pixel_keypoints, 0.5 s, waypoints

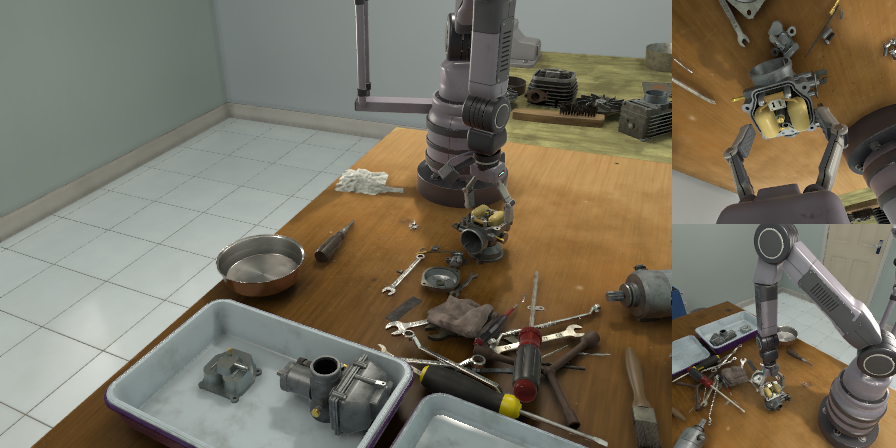R 279 -26 1089, 17 79 59, -69 -33 64, 70. Camera 628, -5 -87 -50

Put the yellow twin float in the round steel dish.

R649395500668489505633469496
